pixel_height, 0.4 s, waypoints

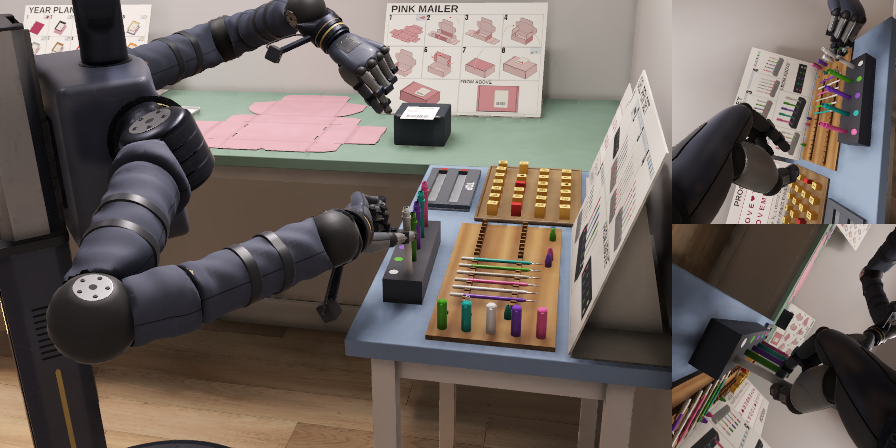R 78 508 1136, 83 27 48, -52 9 85, 0, tips 16 36 125, 17 56 125, 7 45 63, -10 43 56, -22 42 51. L 62 389 1411, 48 87 -1, -41 23 88, 9, tips 15 -30 124, 15 -63 125, 6 -44 74, -10 -40 66, -21 -39 60. Base. Camera 615, -2 39 92, 100 5 0

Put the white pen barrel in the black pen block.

R403242092t502514495i502487495m500500500r500499499l500500500 L381105227t500500500i500499500m500500500r500500499l501500499 B500500500
